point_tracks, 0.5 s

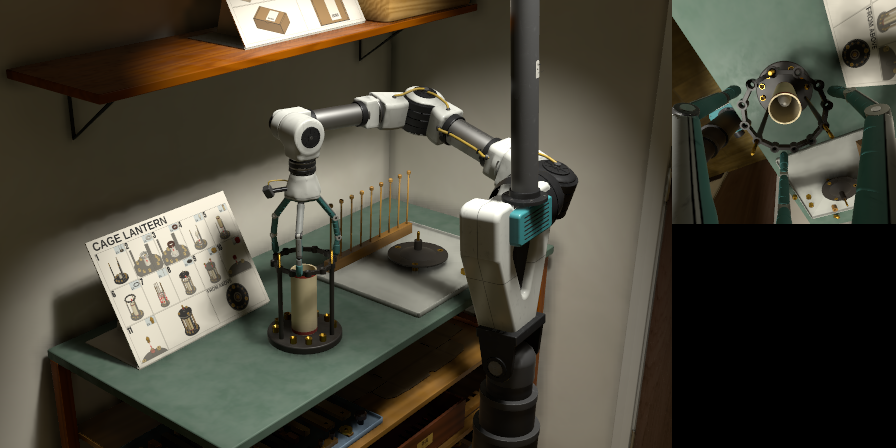R -73 74 2164, 0 92 38, 9 -38 92, 145, tips 0 -79 200, 68 40 200, -68 40 200. Base. Camera 1108, 0 -92 -38
0: (301.9, 206.2, 2.118)
1: (298.1, 271.2, 2.088)
2: (306.7, 241.0, 2.240)
3: (0.000, -0.079, 0.200)
4: (0.068, 0.040, 0.200)
5: (-0.068, 0.040, 0.200)
base: (0.000, 0.000, 0.000)

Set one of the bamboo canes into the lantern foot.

0: (301.8, 187.0, 2.101)
1: (297.9, 252.5, 2.069)
2: (306.7, 222.9, 2.224)
3: (0.000, -0.080, 0.200)
4: (0.069, 0.041, 0.200)
5: (-0.070, 0.040, 0.200)
